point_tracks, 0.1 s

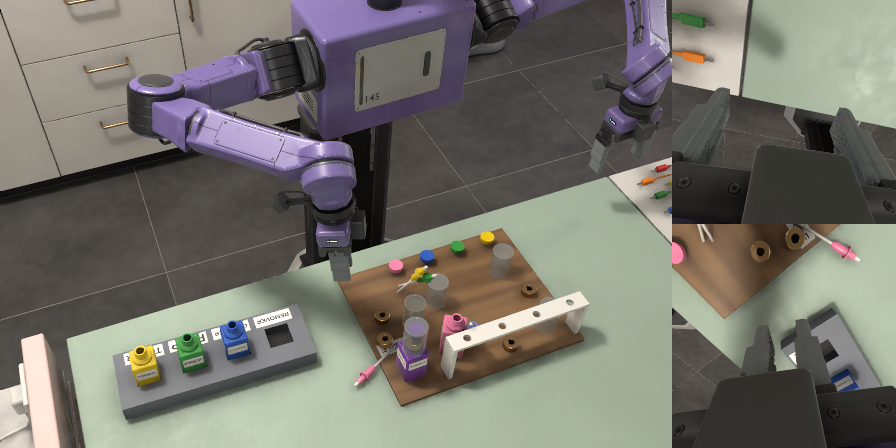R 11 72 1233, 11 73 68, -9 68 -72, 22. L 561 -132 1482, 0 68 73, -91 30 -28, 94. Base. Camera 1971, 0 -68 -73
0: (333.4, 212.8, 1.152)
1: (342.5, 257.1, 1.248)
2: (340.4, 275.7, 1.217)
10: (634.3, 108.8, 1.394)
11: (593.4, 164.7, 1.466)
12: (639.5, 149.0, 1.497)
base: (0.000, 0.000, 0.000)

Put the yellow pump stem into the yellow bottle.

0: (373.5, 199.9, 1.175)
1: (385.2, 245.3, 1.268)
2: (380.0, 262.9, 1.239)
10: (634.4, 108.9, 1.394)
11: (593.4, 164.8, 1.466)
12: (639.5, 149.1, 1.498)
base: (0.000, 0.000, -0.001)
